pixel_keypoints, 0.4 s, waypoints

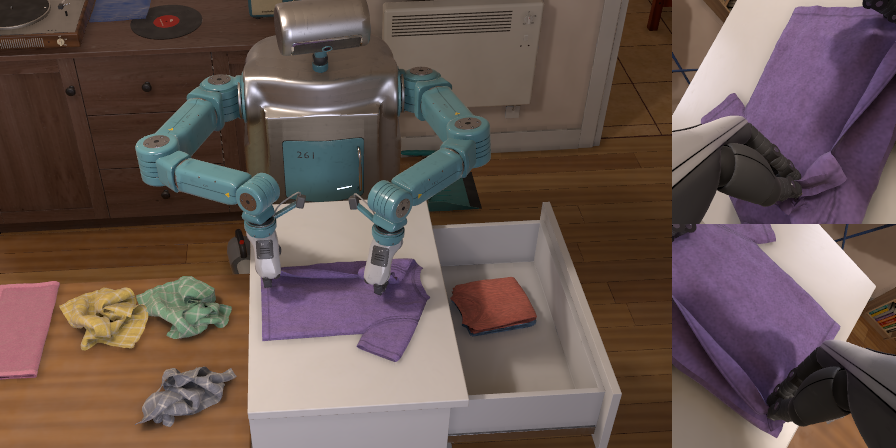R -136 104 1986, -1 34 94, 5 94 -34, 0, tips 14 41 125, 22 49 125, 6 51 126. L 98 117 1960, 18 35 92, 28 -91 30, 0, tips 15 -39 125, 22 -50 126, 7 -51 125. Base. Camera 1600, -2 -76 -65

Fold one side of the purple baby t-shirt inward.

R433545499436564499436577499t502505495i499504499m499506498 L537555499546575499543588499t501495495i499496499m498494499
